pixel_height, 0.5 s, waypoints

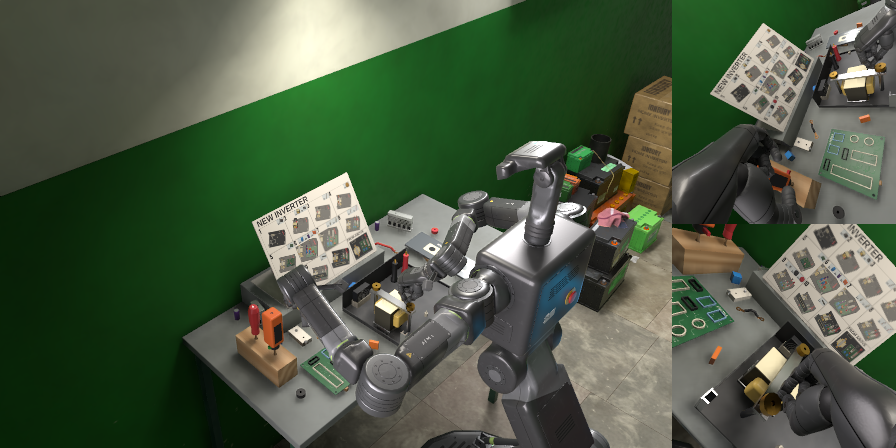R 209 1258 1386, 0 100 2, -85 -1 53, 0, tips 8 51 116, 17 52 124, 7 45 65, -10 42 58, -22 41 52. L -83 1102 1163, 0 100 0, 6 0 -100, 20, tips 17 -22 107, 17 -72 108, 6 -43 74, -10 -40 66, -21 -39 59. Base. Camera 1375, 0 57 82, 100 1 0

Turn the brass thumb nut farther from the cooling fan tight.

R410303117499499499528t509465508i499521503m499499509r500499507l501499506 L305315274500500500501t500500500i500500500m500499500r500500499l500500500 B500500500
